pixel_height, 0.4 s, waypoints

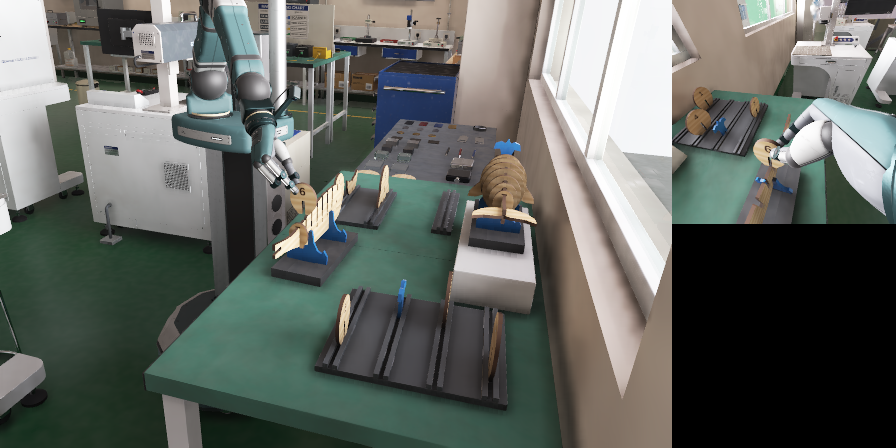R -72 350 987, 64 75 -16, -38 12 -91, 0, tips 15 37 125, 16 54 126, 7 44 64. Base. Camera 541, 1 40 92, 100 -3 0

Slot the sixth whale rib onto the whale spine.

R294186190485493501500t501508497i501491497m500500500 B500500500
